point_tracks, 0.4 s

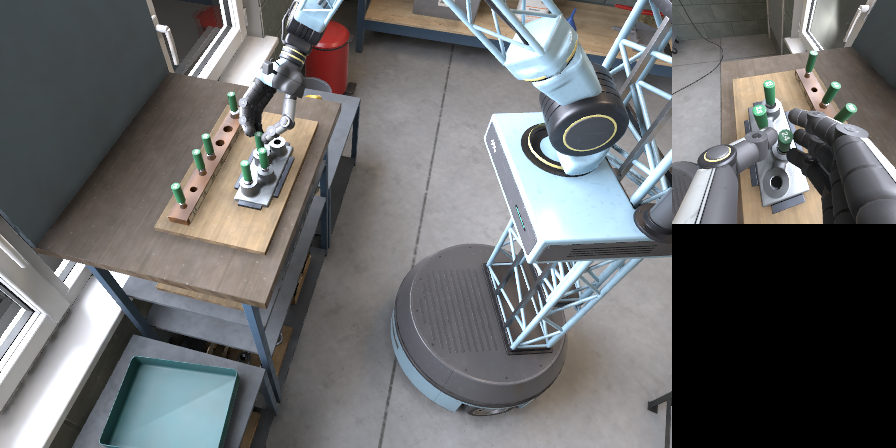R -183 -226 1134, -42 89 15, -85 -45 29, 20, tips 0 -20 176, 30 14 177, 0 23 179, -30 15 177. Base. Camera 1771, 2 -59 -81
0: (279.9, 84.2, 1.116)
1: (266.6, 133.6, 1.129)
2: (253.6, 127.3, 1.140)
3: (0.000, -0.020, 0.176)
4: (0.030, 0.014, 0.177)
5: (0.000, 0.023, 0.179)
6: (-0.030, 0.015, 0.177)
base: (0.000, 0.000, 0.000)

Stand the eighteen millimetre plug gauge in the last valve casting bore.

0: (259.1, 75.5, 1.079)
1: (248.5, 128.1, 1.089)
2: (229.6, 118.9, 1.105)
3: (0.000, -0.031, 0.176)
4: (0.030, 0.028, 0.178)
5: (0.000, 0.030, 0.179)
6: (-0.030, 0.028, 0.178)
